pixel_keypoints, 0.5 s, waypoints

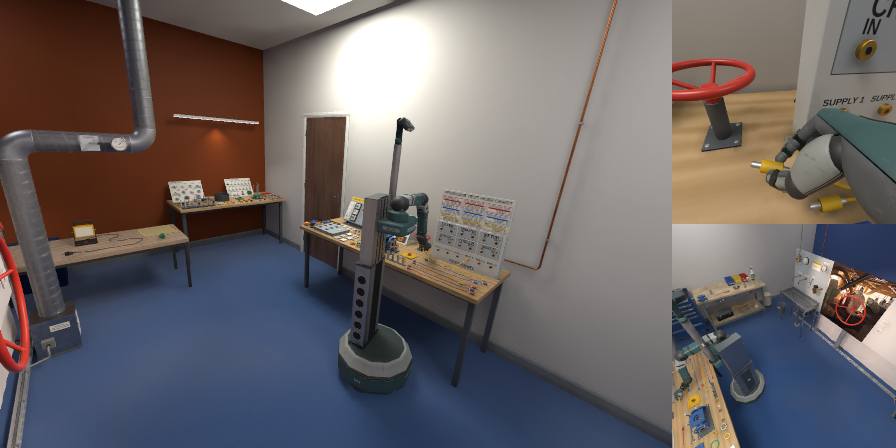R 762 229 2451, -19 59 78, 98 4 20, 4, tips 16 34 124, 16 60 125, 7 45 63. Base. Camera 1711, 5 -96 -28

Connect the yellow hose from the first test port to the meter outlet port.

R600526456594537460595537458t501512497i502488496m500500500 B500500500
